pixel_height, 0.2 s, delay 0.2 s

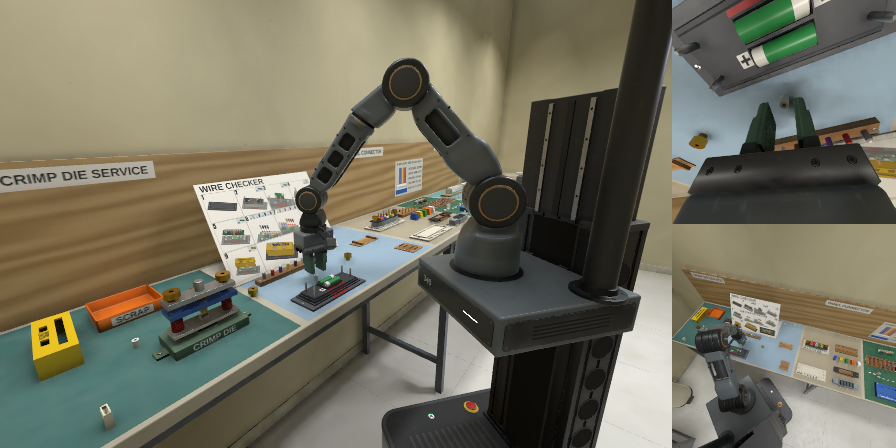R -68 326 773, -1 100 0, -79 0 -62, 26. Base. Camera 366, -1 26 97, 100 3 0

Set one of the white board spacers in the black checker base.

R315274015
